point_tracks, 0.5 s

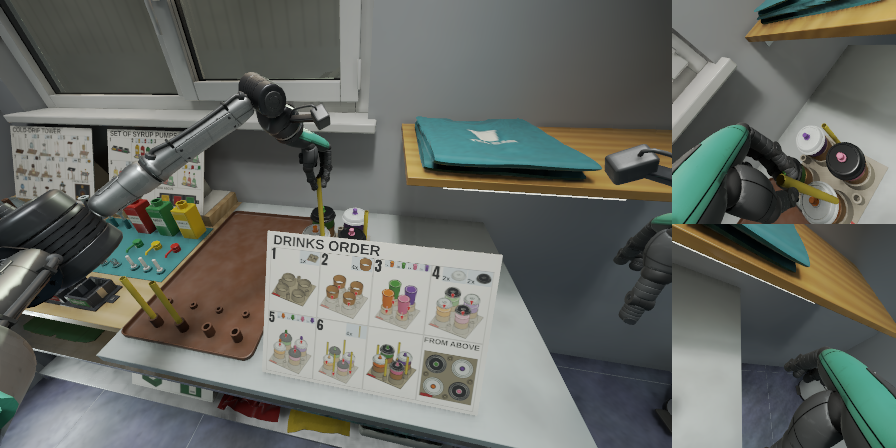R 384 78 316, 2 80 59, 68 -45 58, 96, tips 15 -12 123, 21 106 124, 4 106 125, -13 107 122, -28 104 102. L -42 -96 561, 2 81 59, -56 50 -66, 5, tips 15 -35 125, 24 -55 126, 6 -55 124, -10 -40 65, -21 -40 58. Base. Camera 553, -2 -81 -59
0: (711.2, 204.5, 0.245)
1: (630.3, 312.1, 0.282)
2: (627.5, 258.7, 0.350)
3: (0.015, -0.012, 0.123)
4: (0.021, 0.106, 0.124)
5: (0.004, 0.106, 0.125)
6: (-0.013, 0.107, 0.122)
7: (-0.028, 0.104, 0.102)
10: (313.1, 128.1, 0.490)
11: (313.7, 183.9, 0.553)
12: (320.4, 179.6, 0.570)
13: (0.015, -0.035, 0.125)
14: (0.024, -0.055, 0.126)
15: (0.006, -0.055, 0.124)
16: (-0.010, -0.040, 0.065)
17: (-0.021, -0.040, 0.058)
base: (0.000, 0.000, 0.000)

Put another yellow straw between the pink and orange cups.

0: (710.6, 204.3, 0.245)
1: (629.7, 311.9, 0.282)
2: (627.1, 258.6, 0.350)
10: (325.3, 167.0, 0.535)
11: (325.3, 214.0, 0.600)
12: (329.9, 210.2, 0.613)
13: (0.015, -0.038, 0.124)
14: (0.024, -0.053, 0.125)
